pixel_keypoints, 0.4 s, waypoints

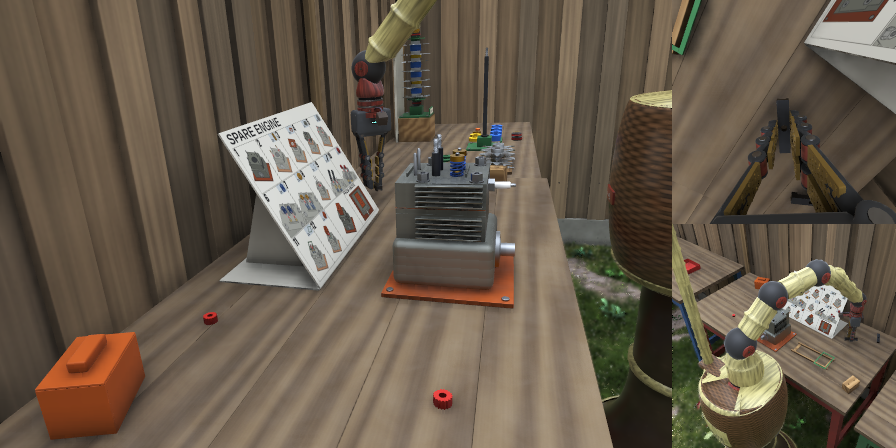R 97 -116 1311, 7 94 33, -95 16 -27, 15. Base. Camera 381, -7 -94 -33

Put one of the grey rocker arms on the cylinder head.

R547313366554392373545395368 B500500500
